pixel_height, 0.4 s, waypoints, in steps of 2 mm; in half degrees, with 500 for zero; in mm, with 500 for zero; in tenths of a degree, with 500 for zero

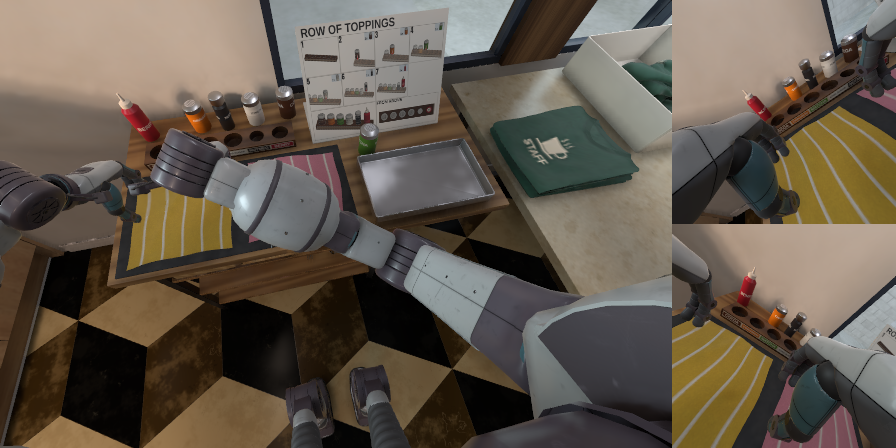R -268 555 376, 1 100 0, -20 0 98, 59, tips 22 18 153, 34 97 155, 9 97 155. L -488 569 338, 0 100 1, 20 1 -98, 58, tips 21 -19 153, 34 -97 154, 9 -97 154. Base. Camera 1421, 0 90 44, 100 0 0

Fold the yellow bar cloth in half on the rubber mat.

R198193421501501501499t500500500i500500500m500501500 L120206419500500500501t500500500i500500500m500500500
